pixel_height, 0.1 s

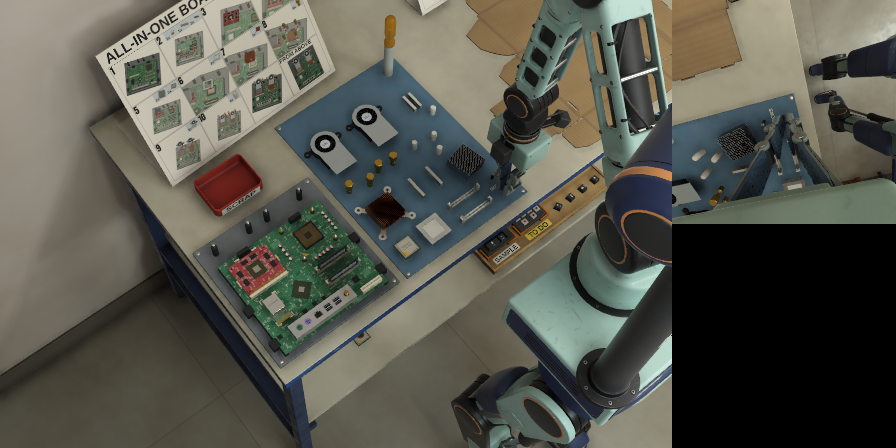R 296 1486 868, 1 100 0, 61 0 -79, 8. Base. Camera 1521, -2 88 47, 100 2 0

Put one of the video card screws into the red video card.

R505182034500500500504 B500500500
